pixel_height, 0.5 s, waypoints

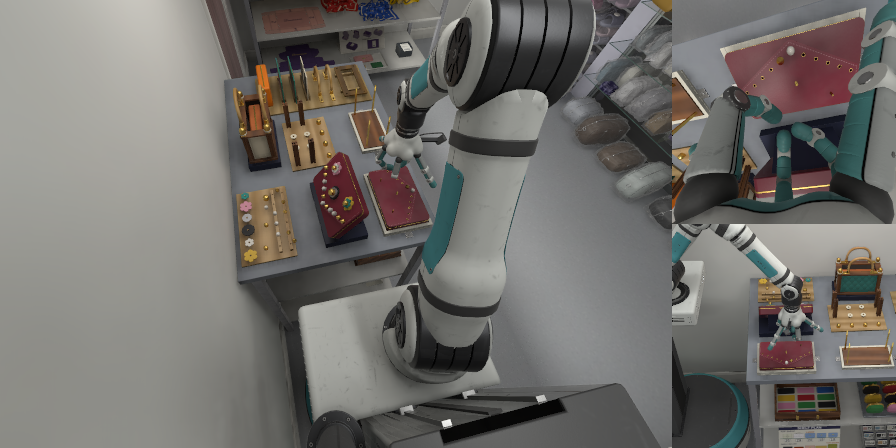R 182 686 584, 1 100 0, -81 1 -59, 19, tips 0 -17 133, 111 -36 131, 10 14 133, -10 14 133, -112 -36 130. Base. Head -12 60. Camera 825, 0 87 50, 100 0 0

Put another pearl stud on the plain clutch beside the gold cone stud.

R332163194500478501501t500500500i502499498m500500500r500500499l499500499 B500500500
